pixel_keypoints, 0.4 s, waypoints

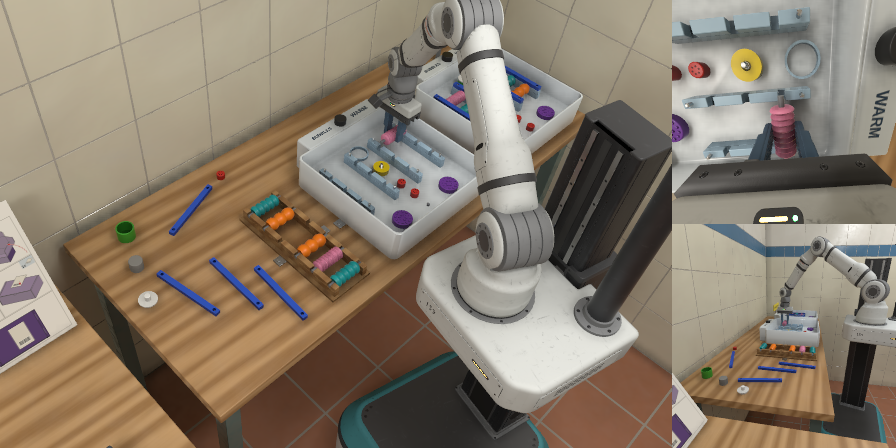R 150 -237 1788, -7 66 75, -70 -56 44, 30. Base. Camera 1255, 7 -66 -75

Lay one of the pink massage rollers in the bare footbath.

R561312502558370506552363498 B500500500
